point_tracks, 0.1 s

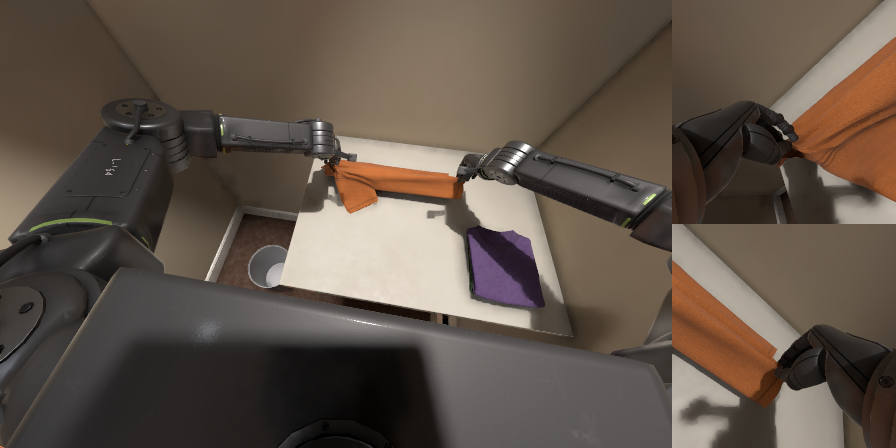R 366 -132 664, 0 45 89, 17 -88 45, 0, tips 12 37 102, 14 51 105, 3 49 104, -11 44 103, -24 46 92. L -9 -187 692, 0 45 89, -17 88 -45, 0, tips 13 -41 101, 25 -45 104, 5 -49 105, -11 -43 102, -23 -45 91. Base. Camera 639, 0 -45 -89
0: (482.3, 147.8, 0.557)
1: (458.9, 181.0, 0.659)
2: (458.3, 175.6, 0.668)
3: (0.012, 0.037, 0.102)
4: (0.014, 0.051, 0.105)
5: (0.003, 0.049, 0.104)
6: (-0.011, 0.044, 0.103)
7: (-0.024, 0.046, 0.092)
10: (331.4, 130.7, 0.585)
11: (331.5, 165.0, 0.688)
12: (332.6, 160.1, 0.696)
13: (0.013, -0.041, 0.101)
14: (0.025, -0.045, 0.104)
15: (0.005, -0.049, 0.105)
16: (-0.011, -0.043, 0.102)
17: (-0.023, -0.045, 0.091)
base: (0.000, 0.000, 0.000)

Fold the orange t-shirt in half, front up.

0: (486.4, 136.6, 0.547)
1: (462.0, 172.0, 0.649)
2: (461.4, 166.7, 0.658)
3: (0.018, 0.067, 0.083)
4: (0.016, 0.030, 0.096)
5: (0.004, 0.039, 0.100)
6: (-0.011, 0.044, 0.102)
7: (-0.023, 0.047, 0.092)
10: (332.4, 119.2, 0.575)
11: (332.3, 155.8, 0.678)
12: (333.4, 150.9, 0.687)
13: (0.018, -0.067, 0.083)
14: (0.017, -0.032, 0.097)
15: (0.004, -0.038, 0.100)
